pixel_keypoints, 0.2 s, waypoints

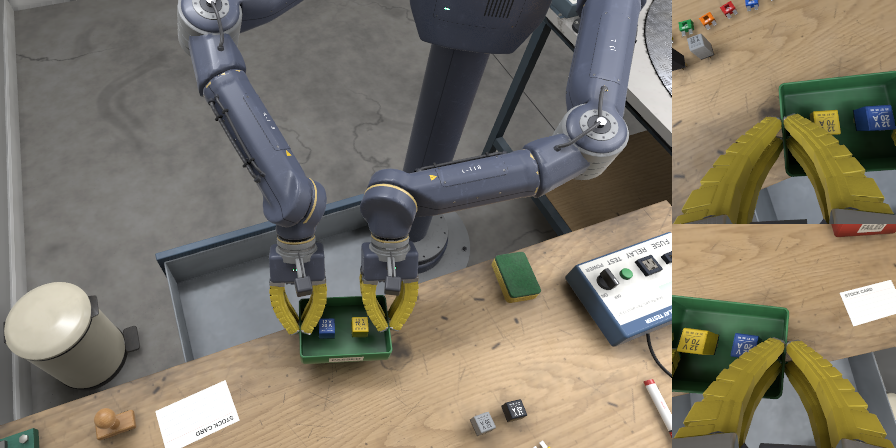R -64 184 886, 1 93 38, -100 4 -6, 1. L 93 180 897, 1 92 39, -100 4 -5, 1. Camera 1809, 3 -54 -84

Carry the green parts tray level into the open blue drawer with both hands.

R457549510464638509456639509 L546543513540631512548630512
